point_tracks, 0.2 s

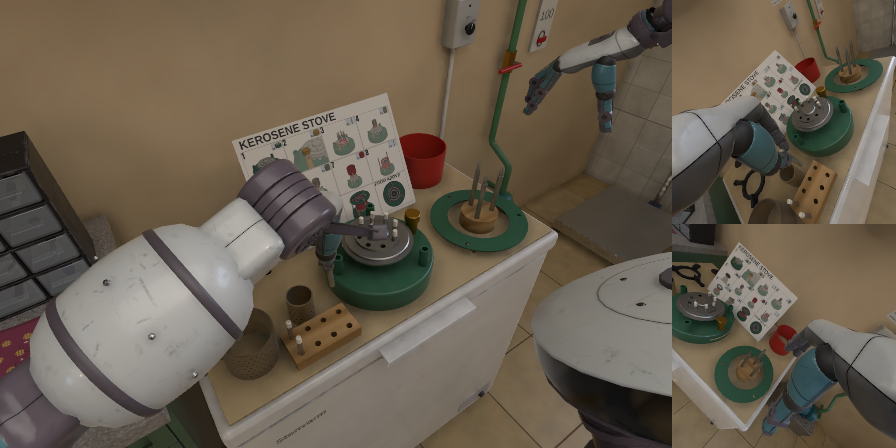R 461 -219 811, 6 75 66, -75 -40 53, 119, tips 21 -14 152, 30 130 154, 6 130 155. L -13 54 674, 6 69 72, -5 72 -69, 0, tips 21 -47 153, 25 -71 155, 9 -55 79. Camera 720, -5 -75 -66
0: (586.8, 51.5, 0.732)
1: (604.3, 122.8, 0.774)
2: (531.0, 104.8, 0.847)
3: (0.021, -0.014, 0.152)
4: (0.030, 0.130, 0.154)
5: (0.006, 0.130, 0.155)
10: (321.1, 202.8, 0.587)
11: (326.7, 260.0, 0.667)
12: (327.5, 250.7, 0.681)
13: (0.021, -0.047, 0.153)
14: (0.025, -0.071, 0.155)
15: (0.009, -0.055, 0.079)

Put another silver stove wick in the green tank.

0: (586.7, 51.5, 0.733)
1: (604.0, 122.8, 0.775)
2: (530.9, 104.7, 0.848)
10: (345.3, 182.6, 0.619)
11: (347.8, 239.5, 0.699)
12: (347.8, 230.9, 0.713)
13: (0.023, -0.058, 0.149)
14: (0.026, -0.060, 0.151)
